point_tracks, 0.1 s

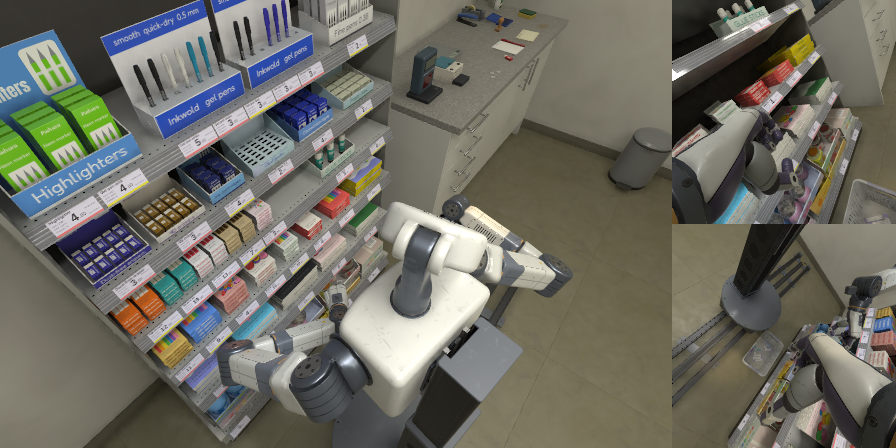R 348 113 1349, 7 40 92, -54 79 -30, 72, tips 15 -12 123, 16 105 124, 6 44 74, -10 40 67, -22 39 60. L 21 268 1380, 6 32 95, 18 93 -32, 18, tips 17 -24 106, 17 -70 108, 6 -44 75, -10 -40 66, -21 -39 60. Base. Camera 1965, -3 -66 -75
0: (440.1, 243.4, 1.239)
1: (439.9, 244.7, 1.362)
2: (427.9, 266.0, 1.335)
3: (0.015, -0.012, 0.123)
4: (0.016, 0.105, 0.124)
5: (0.006, 0.044, 0.074)
6: (-0.010, 0.040, 0.067)
7: (-0.022, 0.039, 0.060)
10: (339.3, 292.6, 1.266)
11: (341.9, 302.7, 1.374)
12: (340.0, 292.3, 1.386)
13: (0.017, -0.024, 0.106)
14: (0.017, -0.070, 0.108)
15: (0.006, -0.044, 0.075)
16: (-0.010, -0.040, 0.066)
17: (-0.021, -0.039, 0.060)
base: (0.000, 0.000, 0.000)

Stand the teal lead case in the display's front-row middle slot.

0: (438.9, 247.5, 1.255)
1: (438.8, 248.5, 1.379)
2: (426.9, 269.5, 1.351)
4: (0.016, 0.106, 0.124)
7: (-0.021, 0.039, 0.060)
10: (339.5, 296.2, 1.284)
11: (342.0, 305.9, 1.391)
12: (340.1, 295.4, 1.403)
16: (-0.010, -0.041, 0.066)
